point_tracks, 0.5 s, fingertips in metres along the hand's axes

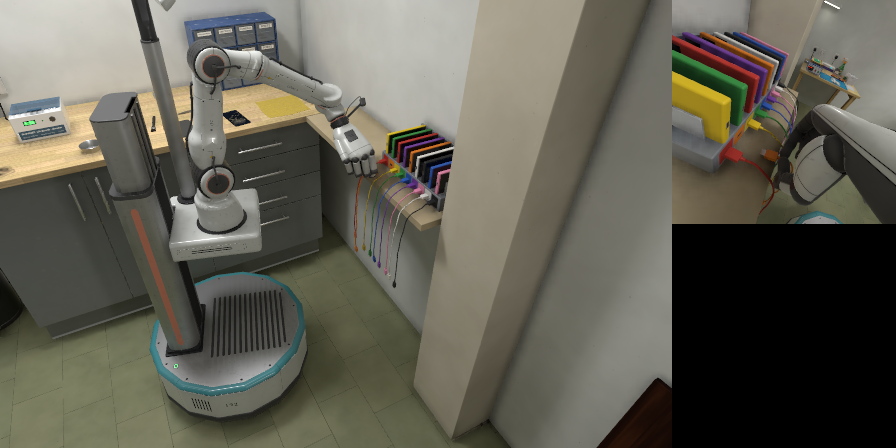R 110 -168 1550, 24 73 64, 42 52 -74, 0, tips 24 56 155, 26 74 157, 9 62 98, -14 58 87, -31 57 79. Base. Camera 1728, -1 -79 -61
0: (359.7, 145.7, 1.473)
1: (365.4, 173.4, 1.557)
2: (368.1, 175.9, 1.542)
3 thumb: (0.024, 0.056, 0.155)
4 index: (0.026, 0.074, 0.157)
5 middle: (0.009, 0.062, 0.098)
6 ring: (-0.014, 0.058, 0.087)
7 little: (-0.031, 0.057, 0.079)
base: (0.000, 0.000, 0.000)

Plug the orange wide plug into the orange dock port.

0: (359.5, 147.8, 1.477)
1: (365.2, 175.3, 1.562)
2: (367.9, 177.8, 1.547)
3 thumb: (0.024, 0.059, 0.153)
4 index: (0.027, 0.070, 0.155)
7 little: (-0.030, 0.057, 0.080)
